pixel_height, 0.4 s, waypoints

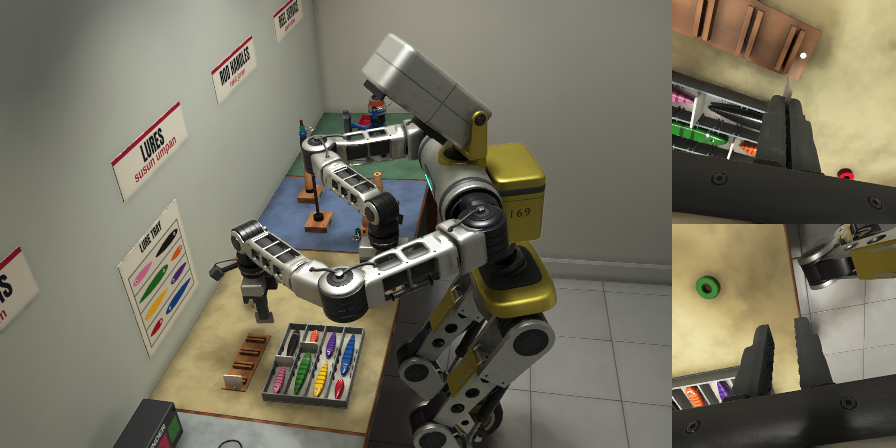R 30 943 1194, 1 100 0, 98 0 -20, 19. L -257 945 1127, 0 100 0, 7 0 100, 1. Base. Camera 1033, -5 54 84, 100 10 0

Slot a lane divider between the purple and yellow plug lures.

R386283090 L310329085500513499499 B500500500
